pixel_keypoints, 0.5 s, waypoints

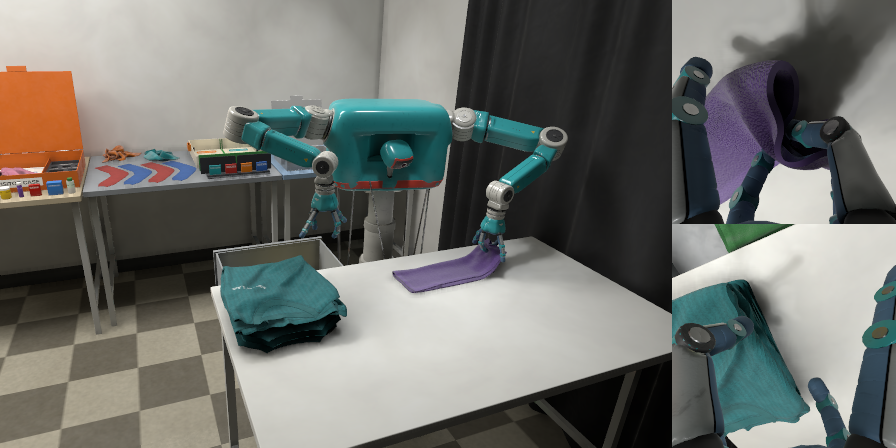R -36 20 1550, -2 92 39, 73 28 -63, 69, tips 0 -41 123, 92 0 112, 0 41 123, -97 0 108. L 537 92 1744, -7 92 38, 92 -9 39, 4, tips 0 10 121, 76 0 122, 0 -8 119, -77 0 122. Base. Camera 1615, 3 -92 -39

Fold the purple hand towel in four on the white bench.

R488454500477501502499515498t500500500i503500497m500500500r501500500 L649478484646526485643527487t500482487i501500500m500524482r500500500 B500500500
